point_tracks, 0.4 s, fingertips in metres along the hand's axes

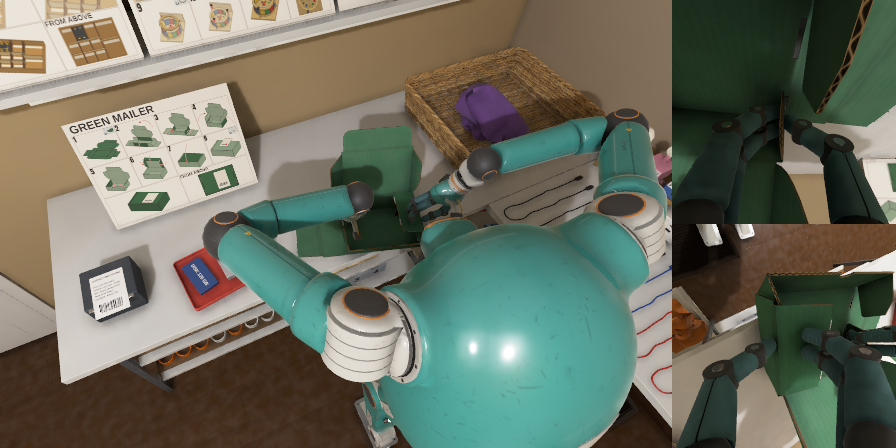R 230 -19 1049, -43 50 75, -89 -11 -44, 28, tips 0 -18 146, 12 27 145, -12 27 146. L 23 -21 1098, -11 16 98, -97 18 -14, 0, tips 0 6 144, 12 -9 146, -12 -7 145. Base. Camera 936, 2 -56 -83
0: (449.3, 190.8, 0.959)
1: (427.1, 216.9, 1.059)
2: (413.1, 214.7, 1.038)
3 thumb: (0.000, -0.018, 0.146)
4 index: (0.012, 0.027, 0.145)
5 middle: (-0.012, 0.027, 0.146)
10: (349.5, 207.1, 0.980)
11: (339.8, 216.1, 1.096)
12: (346.6, 214.8, 1.099)
13 thumb: (0.000, 0.006, 0.144)
14 index: (0.012, -0.009, 0.146)
15 middle: (-0.012, -0.007, 0.145)
base: (0.000, 0.000, 0.000)

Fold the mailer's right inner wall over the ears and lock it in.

0: (448.9, 191.2, 0.963)
1: (427.0, 217.0, 1.064)
2: (412.1, 214.7, 1.041)
3 thumb: (0.000, -0.025, 0.146)
4 index: (0.012, 0.022, 0.148)
5 middle: (-0.012, 0.024, 0.146)
10: (349.4, 206.8, 0.982)
11: (339.4, 215.8, 1.098)
12: (346.3, 214.6, 1.101)
13 thumb: (0.000, -0.018, 0.130)
14 index: (0.012, 0.011, 0.136)
15 middle: (-0.012, 0.011, 0.136)
